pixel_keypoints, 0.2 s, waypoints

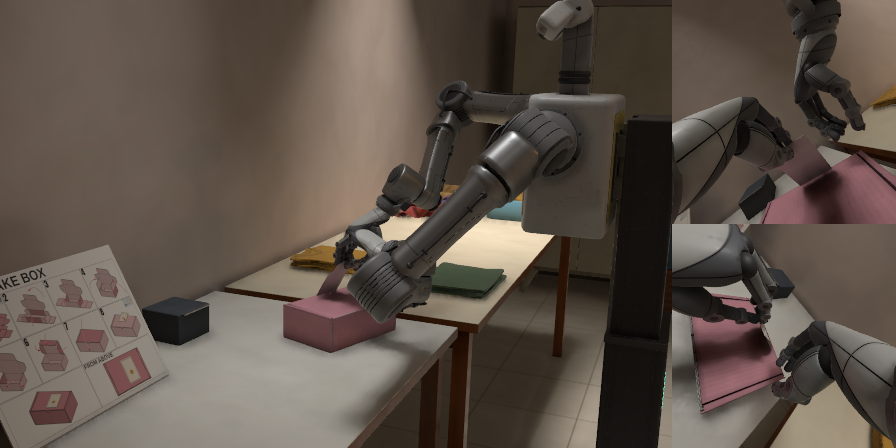R 71 102 2055, 3 98 19, -100 3 0, 24, tips 15 31 134, 25 71 136, 7 71 136, -11 72 131. L 26 93 1964, -58 54 61, 47 83 -29, 0, tips 18 -46 133, 24 -58 135, 6 -58 135, -11 -57 131. Base. Camera 1429, 2 -98 -19

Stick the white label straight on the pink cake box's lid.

R521493497531562497514563497t500500500i500500500m500500500r500500500 L545531496517576496513566496t498491497i499507498m500504499r500500500 B500500500
